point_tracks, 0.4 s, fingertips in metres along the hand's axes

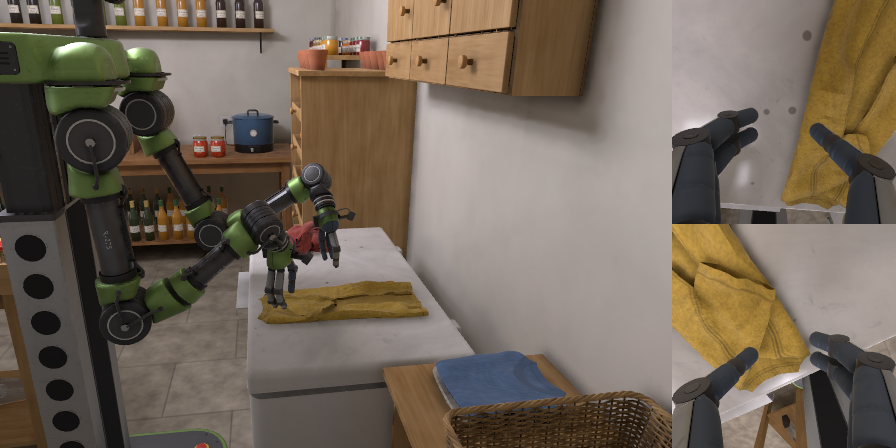R -126 176 1200, 6 92 39, -33 38 -86, 53, tips 0 -36 146, 12 34 147, -12 35 147. L -12 98 1399, 10 96 27, 30 23 -92, 53, tips 0 36 146, 12 -35 146, -12 -35 147. Base. Camera 1484, 1 -95 -32
0: (279.5, 250.5, 1.154)
1: (290.3, 286.7, 1.232)
2: (278.0, 301.7, 1.169)
3 thumb: (0.000, -0.036, 0.146)
4 index: (0.012, 0.034, 0.147)
5 middle: (-0.012, 0.035, 0.147)
10: (326.5, 217.2, 1.367)
11: (334.8, 260.9, 1.365)
12: (327.3, 253.3, 1.433)
13 thumb: (0.000, 0.036, 0.146)
14 index: (0.012, -0.035, 0.146)
15 middle: (-0.012, -0.035, 0.147)
base: (0.000, 0.000, 0.000)

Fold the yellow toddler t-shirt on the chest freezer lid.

0: (272.7, 253.3, 1.139)
1: (284.6, 289.9, 1.216)
2: (269.1, 304.8, 1.155)
4 index: (0.012, 0.035, 0.147)
10: (301.6, 218.0, 1.358)
11: (312.2, 261.3, 1.361)
12: (299.8, 254.9, 1.422)
